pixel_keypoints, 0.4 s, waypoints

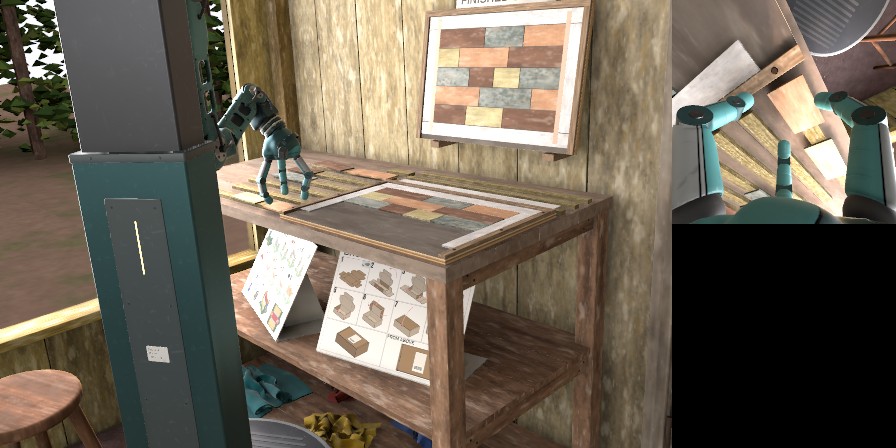R -123 -74 1671, 8 95 29, -92 -4 38, 80, tips 0 -49 152, 42 24 153, -42 24 153. Base. Camera 452, -8 -95 -29

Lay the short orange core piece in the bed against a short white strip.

R441382503466454503428453504t500500500i500500500m500500500 B500500500
